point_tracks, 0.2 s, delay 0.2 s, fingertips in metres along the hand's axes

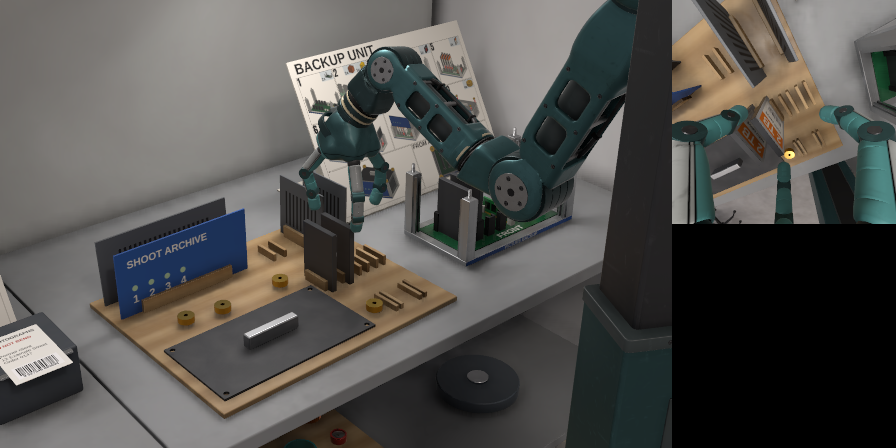R 20 -27 1548, 1 89 46, 94 14 -30, 94, tips 0 -56 152, 48 27 152, -48 28 153. Base. Camera 816, -1 -89 -46
0: (347.5, 134.6, 1.493)
1: (313.6, 200.8, 1.565)
2: (382.7, 210.9, 1.531)
3 thumb: (0.000, -0.056, 0.152)
4 index: (0.048, 0.027, 0.152)
5 middle: (-0.048, 0.028, 0.153)
base: (0.000, 0.000, 0.000)

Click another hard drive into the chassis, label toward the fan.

0: (347.8, 150.3, 1.505)
1: (315.5, 215.5, 1.576)
2: (381.2, 225.4, 1.543)
3 thumb: (0.000, -0.053, 0.152)
4 index: (0.047, 0.026, 0.152)
5 middle: (-0.046, 0.027, 0.153)
